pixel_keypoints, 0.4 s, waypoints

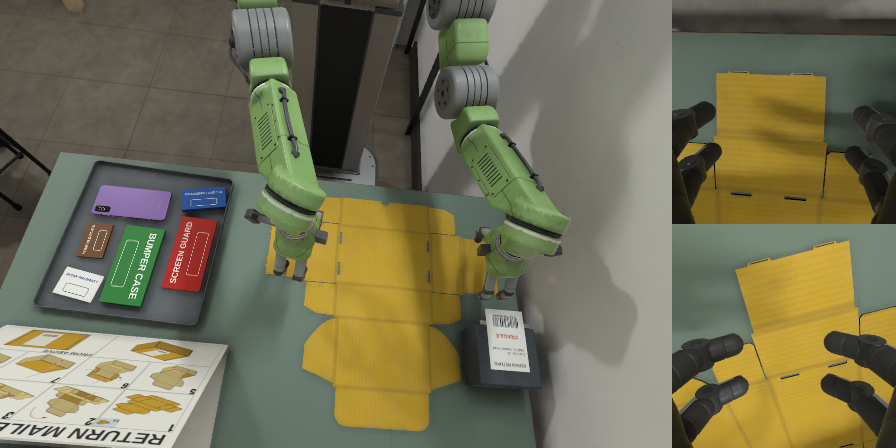R -71 51 757, -4 34 94, 27 -90 33, 57, tips 18 -36 137, 18 36 137, -18 36 137, -18 -36 137. L 323 89 804, 11 34 93, -6 94 -33, 105, tips 18 60 147, 18 -60 147, -18 -60 147, -18 60 147. Base. Camera 808, 10 -41 -91

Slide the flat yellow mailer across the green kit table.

R459534522451587516455528518t500500500i500500500m500500500r500500500 L669538500653605500649519500t500500500i500501500m500501500r500499500 B500501500
